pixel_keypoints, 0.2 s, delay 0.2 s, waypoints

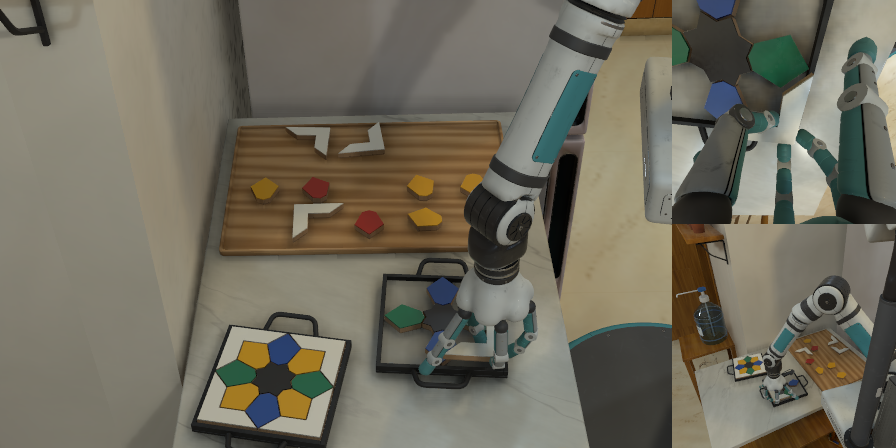R 224 175 1422, 7 76 65, 64 47 -62, 28, tips 0 -21 147, 99 -32 141, 13 18 147, -13 18 147, -100 -33 140. Base. Camera 1138, -4 -74 -67

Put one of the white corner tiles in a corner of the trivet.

R657594500646674497663693503t500506497i505498496m496495498r504496498l496499497 B500500500
